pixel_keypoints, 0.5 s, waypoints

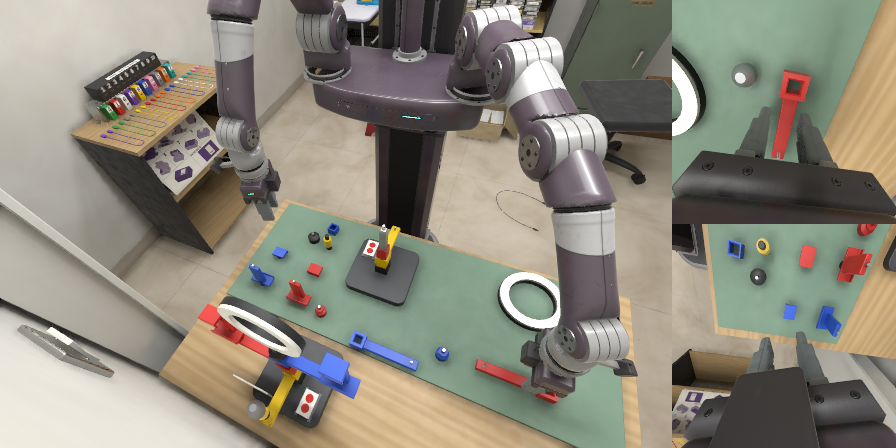R -162 -36 779, 11 61 78, -8 79 -61, 32. L 386 297 623, 11 62 78, -42 74 -53, 36. Base. Camera 765, -11 -62 -78

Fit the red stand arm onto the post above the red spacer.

R418423500 L712708540 B500500500
